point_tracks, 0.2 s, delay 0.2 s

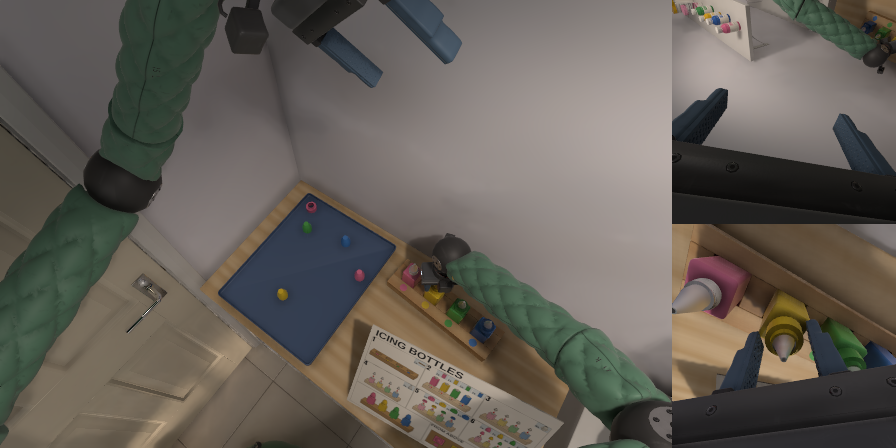R 281 174 1100, 6 49 87, 100 -2 -6, 46. L 63 -156 380, 76 46 45, -44 -14 89, 110. Base. Camera 1169, -6 -49 -87
0: (444.0, 269.0, 0.995)
1: (424.3, 285.8, 1.102)
2: (448.4, 285.7, 1.098)
10: (300.3, -34.2, 0.325)
11: (366.3, 73.5, 0.437)
12: (448.0, 42.0, 0.322)
base: (0.000, 0.000, 0.000)

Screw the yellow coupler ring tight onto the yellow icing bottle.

0: (444.0, 268.7, 0.995)
1: (430.1, 294.6, 1.088)
2: (442.6, 276.6, 1.111)
10: (301.2, -35.5, 0.325)
11: (367.0, 72.8, 0.437)
12: (449.0, 40.8, 0.321)
